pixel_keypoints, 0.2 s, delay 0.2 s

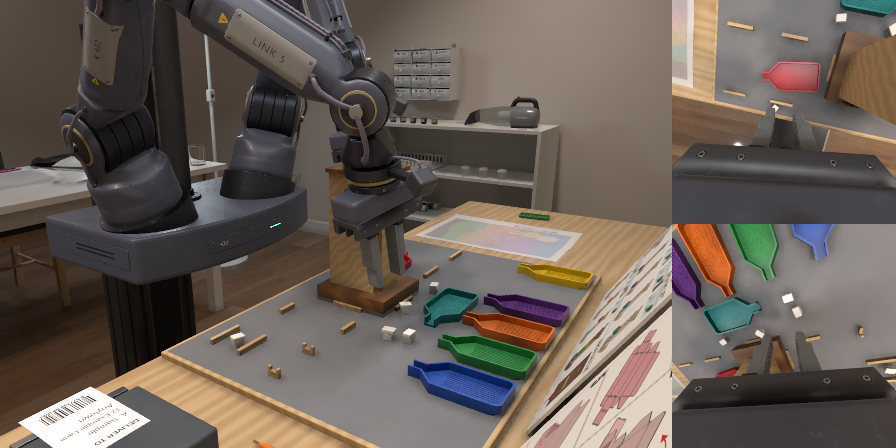R 66 62 705, 15 90 41, -76 37 -54, 29. L 58 -53 960, 21 94 27, -49 34 -81, 22. Base. Camera 354, -1 -96 -28

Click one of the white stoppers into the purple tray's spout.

R546466526571589496551609482 L514375512527477513530465517 B500500500
